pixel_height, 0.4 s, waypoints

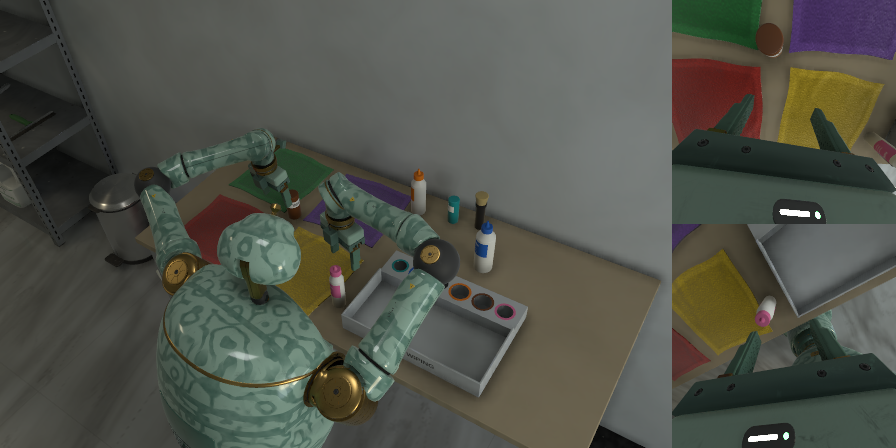R -71 1156 1076, 0 100 0, 62 0 -78, 69. L -267 1215 1379, 10 99 12, 74 1 -67, 80. Base. Camera 1379, -6 70 72, 100 8 0

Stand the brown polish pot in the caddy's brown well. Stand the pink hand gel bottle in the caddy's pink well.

R334258186501511501497 L282185137509500493497
